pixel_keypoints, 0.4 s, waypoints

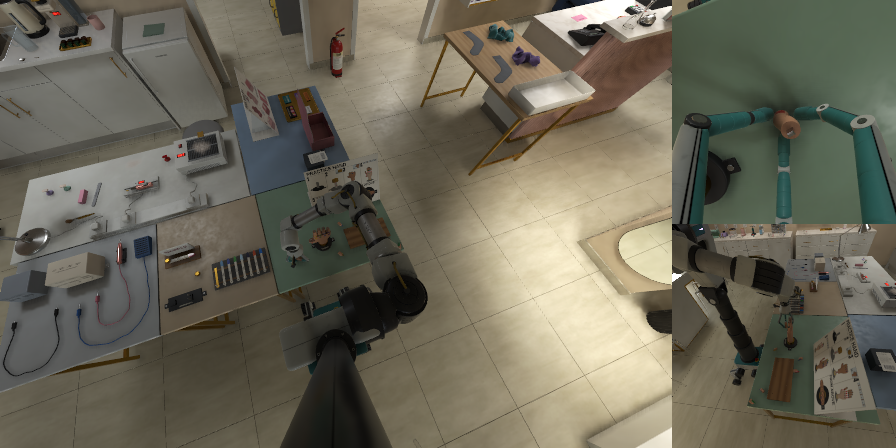R -202 189 1243, 0 40 92, -88 -44 19, 28, tips 0 -20 199, 17 10 200, -19 11 199. Base. Camera 1234, 0 -40 -92

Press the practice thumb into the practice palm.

R459540500465550502461548498t500508500i492495500m506497500 B500500500
